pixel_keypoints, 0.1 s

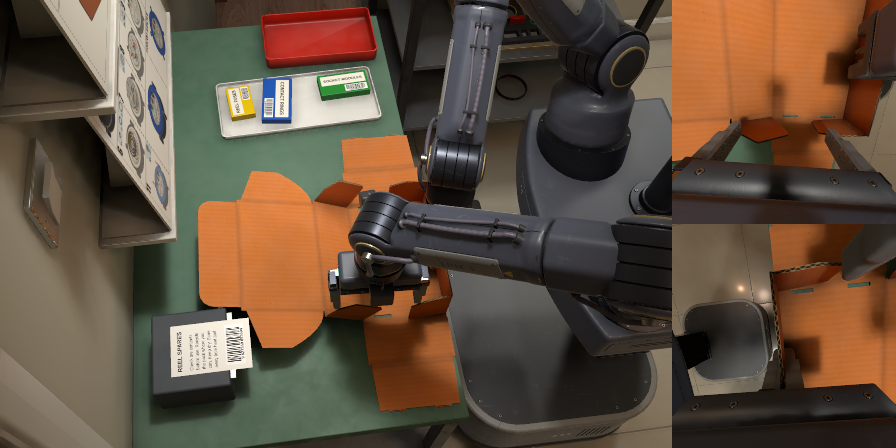R 167 59 1142, 0 64 77, -100 7 -6, 3. L 61 110 1043, 2 47 88, 100 -7 1, 110. Base. Camera 1035, 3 -50 -87

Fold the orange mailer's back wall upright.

R607485507602555506592556507 L556556506597601503515612507 B500500500
